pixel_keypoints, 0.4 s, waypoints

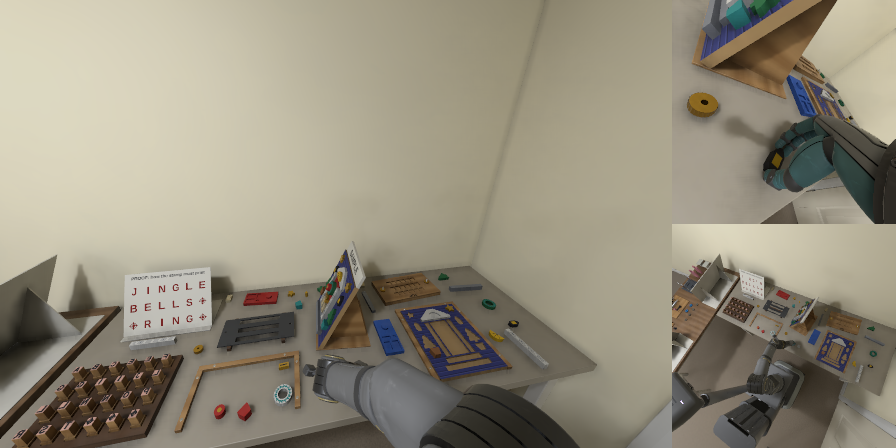R 51 426 578, 0 92 39, 64 -30 70, 29, tips 13 18 104, 20 60 105, 5 59 105. Base. Camera 635, 0 -92 -39

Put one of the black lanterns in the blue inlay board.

R520697501515752511522738488t502519495i499492498m500493497 B500500500
